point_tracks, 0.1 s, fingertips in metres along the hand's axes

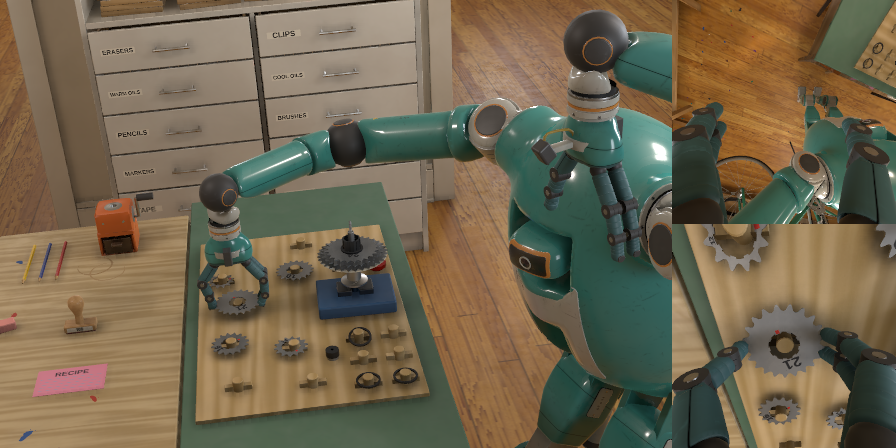R -194 147 2000, 10 88 47, 99 -12 3, 79, tips 0 -48 146, 12 47 147, -12 47 147. L 314 -2 1277, 7 88 47, -42 -40 81, 126, tips 0 75 145, 12 -74 147, -12 -74 147. Base. Camera 1092, -7 -88 -47
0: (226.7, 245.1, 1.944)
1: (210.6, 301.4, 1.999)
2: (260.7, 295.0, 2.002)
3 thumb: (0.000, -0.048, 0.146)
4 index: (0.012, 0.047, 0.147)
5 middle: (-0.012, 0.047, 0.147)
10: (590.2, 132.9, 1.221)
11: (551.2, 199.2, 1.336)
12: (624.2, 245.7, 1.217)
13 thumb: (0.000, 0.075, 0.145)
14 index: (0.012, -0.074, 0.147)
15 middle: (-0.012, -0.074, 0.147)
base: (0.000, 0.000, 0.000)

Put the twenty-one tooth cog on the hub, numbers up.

0: (228.7, 227.6, 1.926)
1: (216.3, 284.1, 1.982)
2: (259.2, 279.2, 1.983)
3 thumb: (0.000, -0.040, 0.146)
4 index: (0.012, 0.041, 0.147)
5 middle: (-0.012, 0.041, 0.147)
10: (590.5, 133.0, 1.220)
11: (551.4, 199.3, 1.336)
12: (624.5, 245.9, 1.217)
